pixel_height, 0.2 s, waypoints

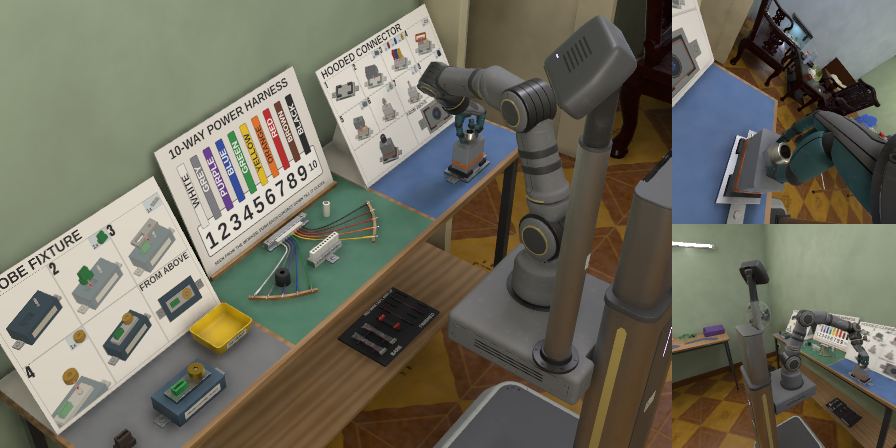R 286 1275 1846, -1 100 0, 91 1 41, 16, tips 9 19 104, 17 59 106, 6 38 53. Base. Camera 1372, -1 64 77, 100 2 0

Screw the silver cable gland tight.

R469132105500501500501t501499500i500501499m500500500 B500500500
